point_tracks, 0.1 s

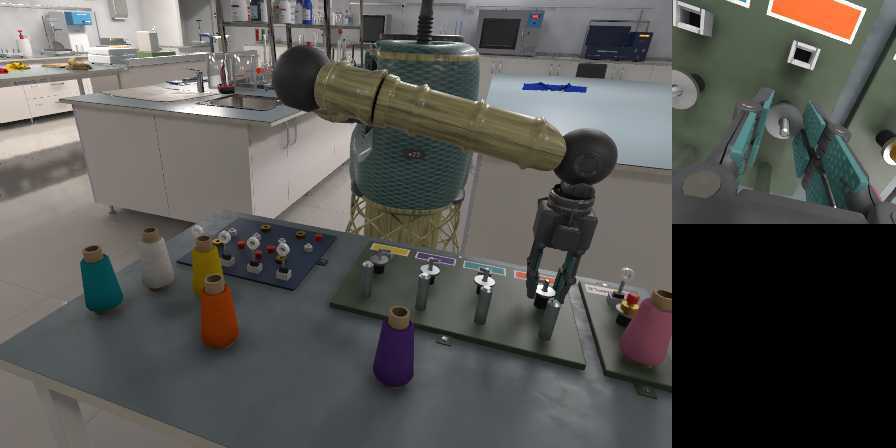R 368 108 729, -3 90 43, 94 17 -30, 32. Camera 455, 3 -90 -43
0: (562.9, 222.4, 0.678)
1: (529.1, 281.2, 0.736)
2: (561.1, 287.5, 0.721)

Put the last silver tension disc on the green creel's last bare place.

0: (562.0, 225.3, 0.680)
1: (531.4, 284.3, 0.737)
2: (557.2, 289.5, 0.724)
